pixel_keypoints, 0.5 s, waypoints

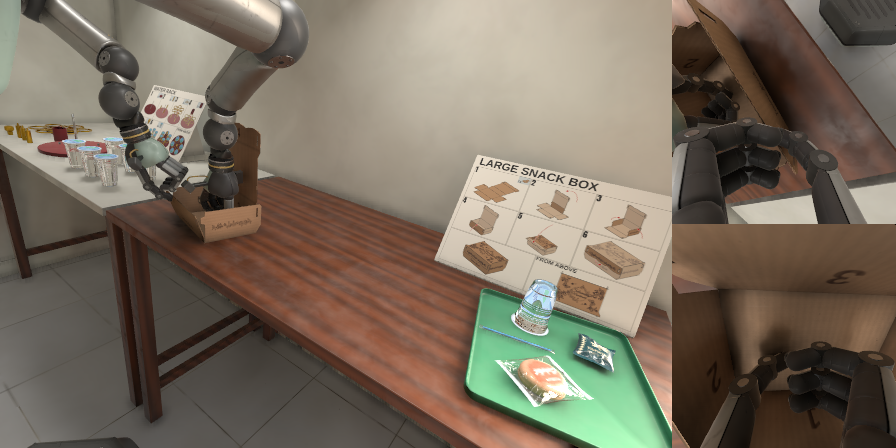R -298 -6 911, -13 87 48, -72 -42 55, 0, tips 0 0 145, 23 11 108, 0 11 108, -23 11 108. L -427 -72 874, 19 84 51, -97 23 -1, 0, tips 0 -3 143, 23 -11 108, 0 -11 108, -23 -11 108. Base. Camera 400, 13 -92 -38

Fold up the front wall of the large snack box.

R386436501390502498384496503t500490505i500500500m500500500r500500500 L320387518337454517344452517t500500501i500500500m500500500r500500500 B500500500
